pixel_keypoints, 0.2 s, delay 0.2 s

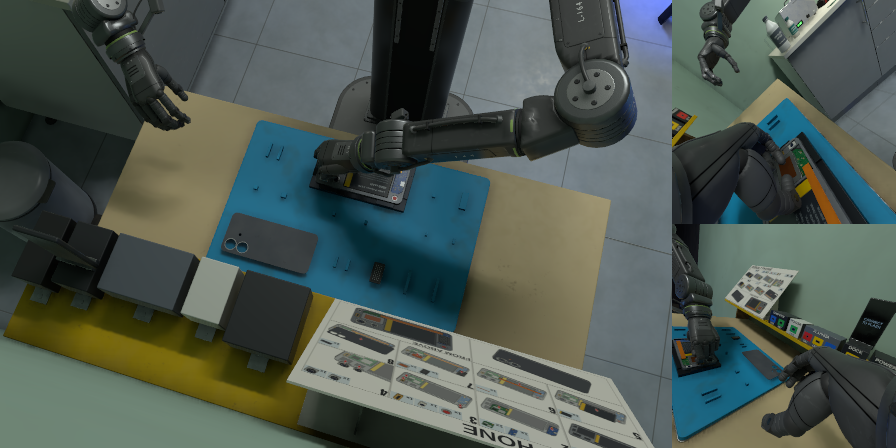R -264 -200 1057, 50 42 76, 15 82 -55, 43, tips 13 11 105, 18 67 105, 3 67 105, -10 67 102, -23 69 92. L 1 -106 1142, -2 31 95, 96 27 -6, 8, tips 14 -24 88, 15 -51 90, 5 -37 62, -8 -34 55, -18 -33 50. Base. Camera 1068, -3 -32 -95

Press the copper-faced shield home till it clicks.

R293264500346309499346345502t500500500i500500499m500500499r500500500l500500500 L501367488505413489495408489t500495502i500505502m500500499r500500500l500500500 B500500500
